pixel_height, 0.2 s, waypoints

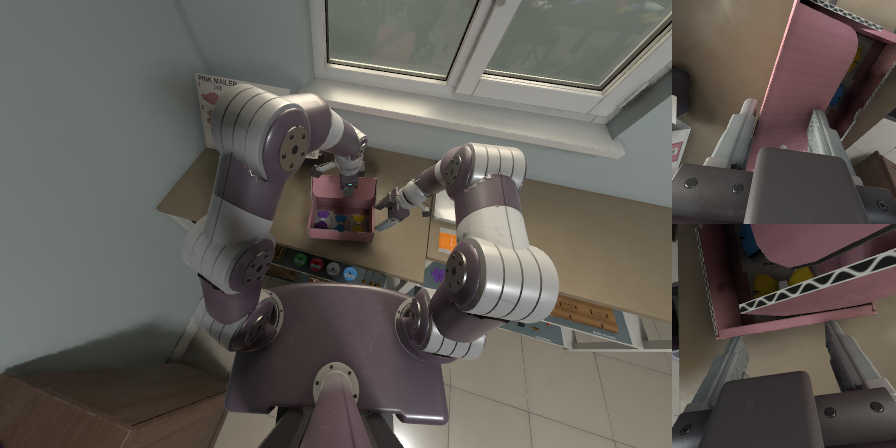R 155 683 413, -46 89 4, 8 0 100, 78. L 35 562 460, 2 97 25, 6 25 -97, 53. Base. Camera 764, 0 87 49, 100 0 0

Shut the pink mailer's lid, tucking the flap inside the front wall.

R378217074499500499499 L348186197499514503499 B500500500
